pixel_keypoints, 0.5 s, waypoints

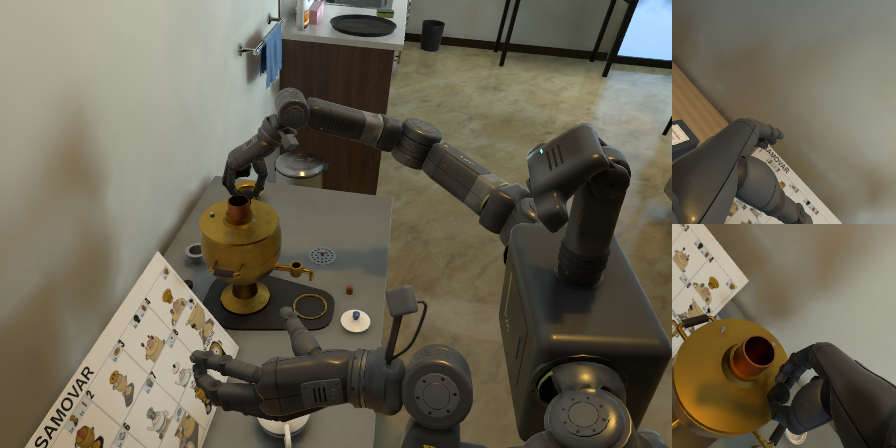R -203 -71 1139, -5 80 60, -97 9 -21, 22, tips 15 29 124, 23 65 125, 7 66 125, -9 40 64, -21 39 58. L -104 132 578, -65 -28 71, 75 -35 56, 96, tips 15 12 123, 21 -106 124, 4 -106 125, -13 -107 122, -28 -104 102. Base. Camera 921, 6 -80 -60

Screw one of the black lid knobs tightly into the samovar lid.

R408383500415456491407450509t501518495i499491498m500491497r500500494l501501496 L473747500450634500365705500 B500500500
